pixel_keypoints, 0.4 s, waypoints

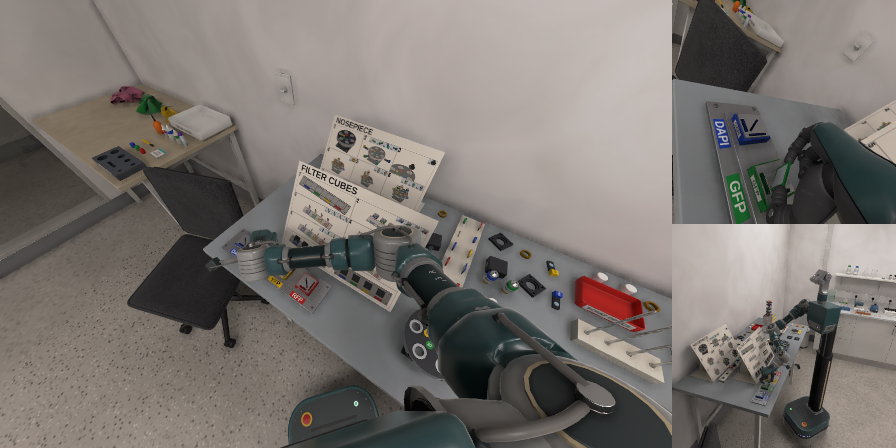R -236 91 745, -8 47 88, -18 -87 46, 16, tips 17 25 107, 18 67 108, 6 45 62, -10 43 56, -22 42 51. Base. Head -14 51. Camera 679, 0 -63 -78

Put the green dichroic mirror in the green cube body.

R418512516427545507428537501t500505498i501493497m500499501r500500500l501499501 B500500500
